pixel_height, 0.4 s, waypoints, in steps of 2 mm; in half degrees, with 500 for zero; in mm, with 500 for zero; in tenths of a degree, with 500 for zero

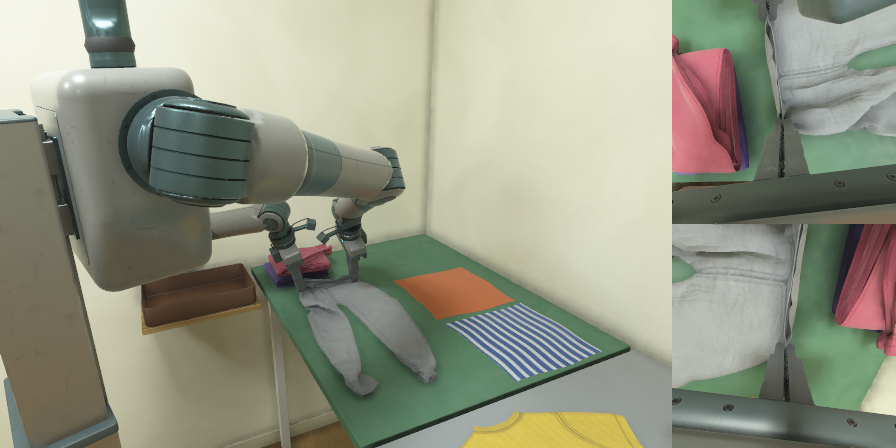R 35 599 1253, 6 93 37, -34 -33 88, 3. L -123 599 1185, 18 94 30, 39 21 -90, 3. Base. Camera 1414, -1 33 94, 100 3 0

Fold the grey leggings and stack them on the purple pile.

R353274406499500500497 L299285406500500500497 B500500500
